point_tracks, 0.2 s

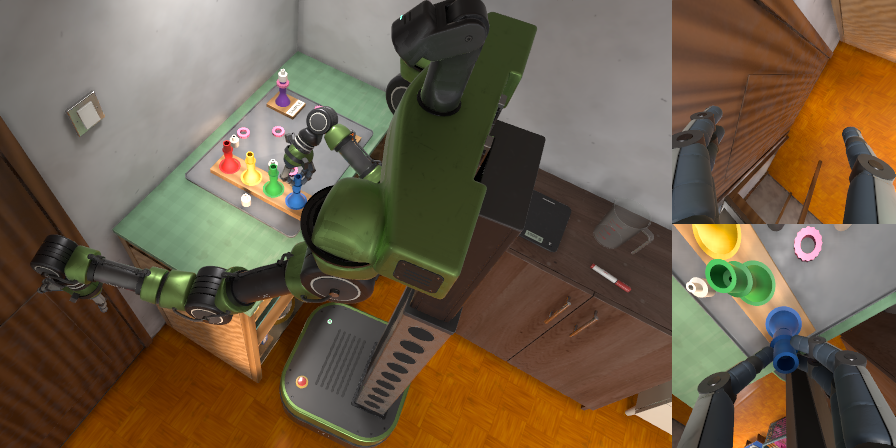R -119 -137 1485, -10 54 84, 85 -39 35, 16, tips 0 -18 146, 12 15 146, -12 15 147. L -659 184 1215, -55 37 75, 81 44 38, 126, tips 0 75 145, 12 -74 147, -12 -74 147. Base. Camera 1325, 9 -54 -84
0: (297.7, 153.1, 1.384)
1: (291.3, 180.8, 1.479)
2: (301.6, 176.6, 1.491)
3: (0.000, -0.018, 0.146)
4: (0.012, 0.015, 0.146)
5: (-0.012, 0.015, 0.147)
10: (81.1, 282.8, 1.125)
11: (102.5, 306.9, 1.243)
12: (43.4, 284.5, 1.187)
13: (0.000, 0.075, 0.145)
14: (0.012, -0.074, 0.147)
15: (-0.012, -0.074, 0.147)
base: (0.000, 0.000, 0.000)

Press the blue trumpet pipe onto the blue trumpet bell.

0: (297.8, 155.5, 1.393)
1: (293.6, 182.1, 1.490)
2: (299.6, 179.5, 1.497)
3: (0.000, -0.015, 0.144)
4: (0.012, 0.012, 0.145)
5: (-0.012, 0.012, 0.146)
10: (81.2, 282.8, 1.125)
11: (102.4, 306.9, 1.243)
12: (43.4, 284.5, 1.187)
